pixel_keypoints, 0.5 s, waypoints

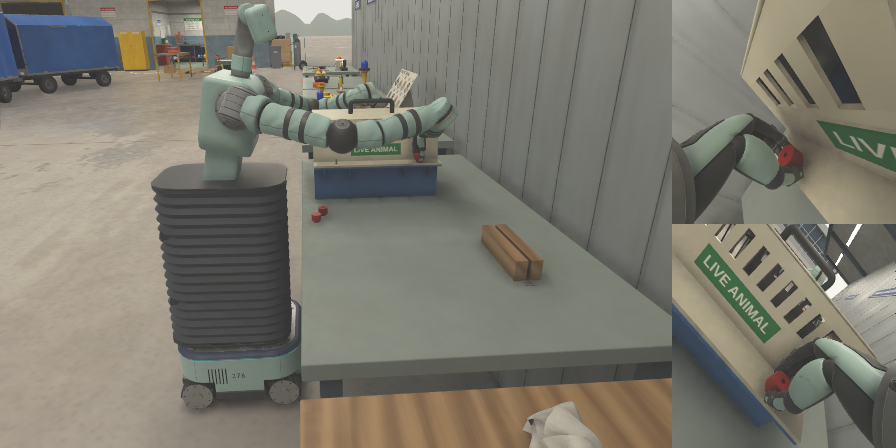R 259 -214 1507, -2 82 57, -16 -56 81, 22, tips 13 19 104, 18 54 105, 3 55 105. L 242 -337 1819, 24 93 29, -92 12 38, 22, tips 13 -20 104, 17 -56 105, 3 -54 105. Base. Camera 507, -2 -93 -37

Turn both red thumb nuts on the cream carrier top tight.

R576343505578399507583395494t501513497i499491497m500495498 L560318510561367503564366498t501487497i500511497m501506498 B500500500
